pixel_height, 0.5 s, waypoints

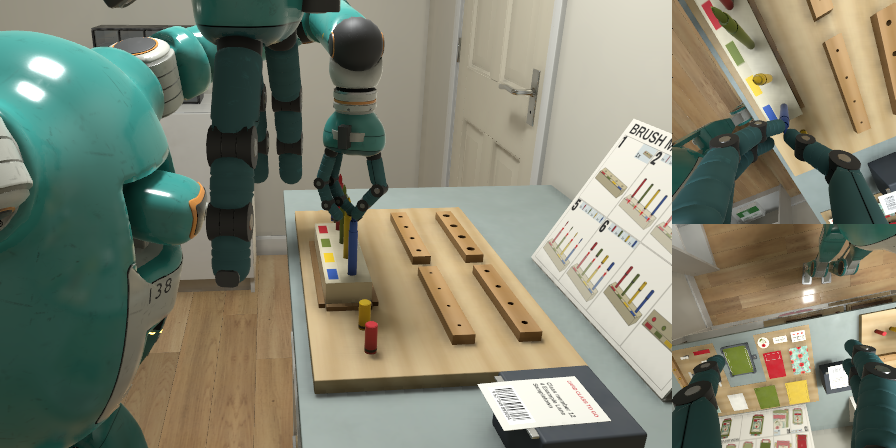R -44 120 336, 0 100 0, 4 0 100, 126, tips 0 -75 146, 12 74 147, -12 74 147. L 29 323 861, 0 100 0, 91 0 -42, 3, tips 0 8 144, 12 -7 145, -12 -18 147. Base. Camera 493, 1 37 93, 100 -1 0

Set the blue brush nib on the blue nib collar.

R256197374500500500500 L351209170501500500504t500503500i500497500m500498500 B501500500
